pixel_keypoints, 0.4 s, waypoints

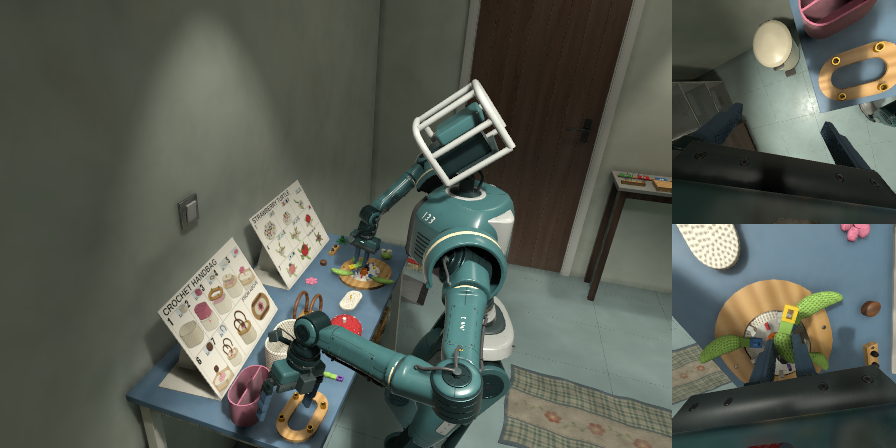R 93 146 1809, -14 85 51, -85 -36 37, 23. L -111 397 1026, -31 89 33, 76 2 65, 110. Base. Camera 1003, 2 -90 -45

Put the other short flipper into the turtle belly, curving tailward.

R546507527544549525540546522 B500500500
